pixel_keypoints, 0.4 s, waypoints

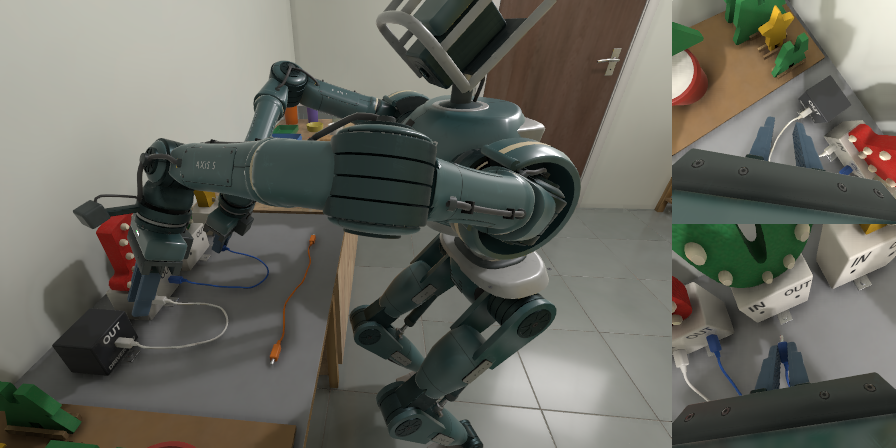R -264 47 754, -44 67 60, 32 -51 80, 12. L -288 112 483, -36 91 21, -60 -39 69, 27. Base. Camera 481, -4 -85 -52

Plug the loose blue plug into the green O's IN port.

R386484515369546507373537495 L324501500 B500500500
